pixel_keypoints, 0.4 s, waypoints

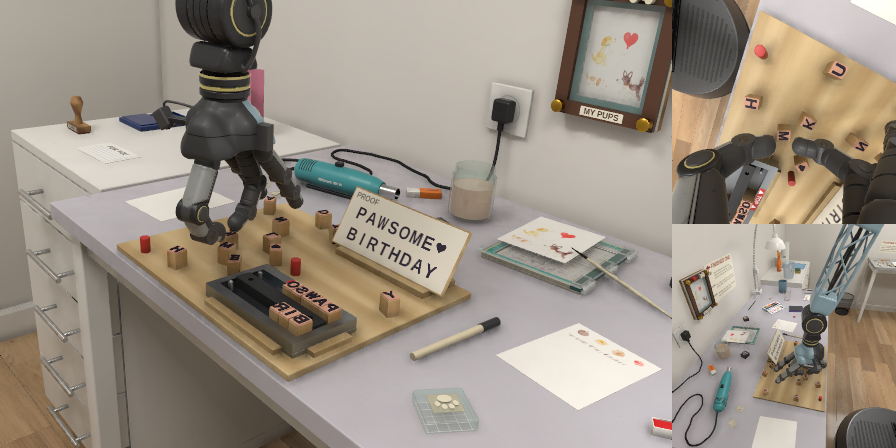R -141 10 871, -5 92 38, 45 -32 83, 19, tips 0 -22 158, 30 125 156, 0 20 160, -30 124 157. Base. Camera 399, 5 -92 -38

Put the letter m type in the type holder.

R391396510381537506401520510t500500500i500499500m500499500r500500500 B500500500
